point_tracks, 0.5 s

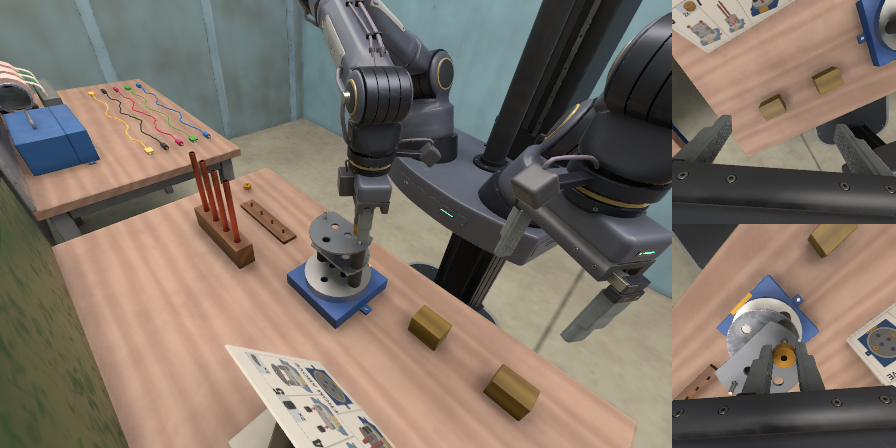R 44 7 547, -5 77 64, 10 64 -76, 23. L 230 69 359, -6 77 64, -19 -64 75, 110. Base. Camera 552, 5 -77 -64
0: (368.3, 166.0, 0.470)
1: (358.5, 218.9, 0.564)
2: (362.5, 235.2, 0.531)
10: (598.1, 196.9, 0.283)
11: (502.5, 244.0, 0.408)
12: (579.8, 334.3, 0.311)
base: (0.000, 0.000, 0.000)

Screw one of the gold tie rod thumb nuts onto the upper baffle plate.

0: (368.0, 172.6, 0.478)
1: (358.9, 227.8, 0.563)
2: (360.8, 235.7, 0.547)
